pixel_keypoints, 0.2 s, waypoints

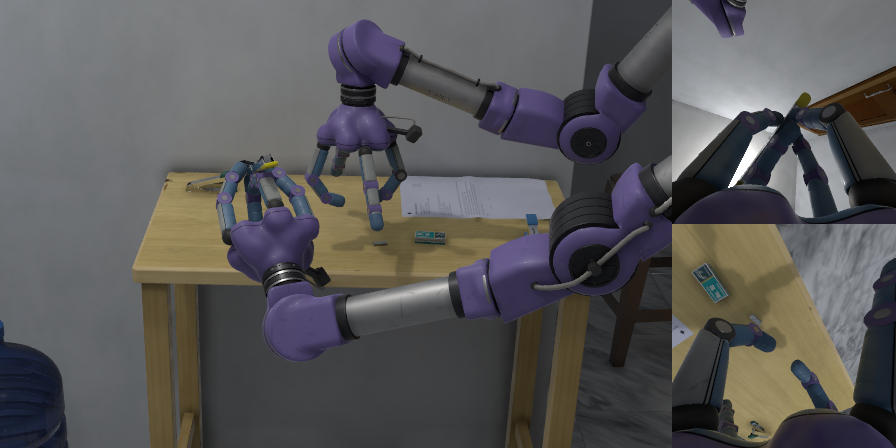R 33 -34 1935, -2 94 34, -97 6 -22, 37, tips 0 -28 162, 144 0 159, 0 28 163, -146 0 158. L -119 -74 1622, -25 -79 56, -16 60 78, 0, tips 0 25 179, 15 0 180, -1 15 155, -17 1 181. Camera 853, 2 -91 -41

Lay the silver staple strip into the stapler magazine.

R539385513551481515522484516t500499500i502500498m500500500r500500500 L436521500417430501419414499t500500500i494501497m499500500r506500497
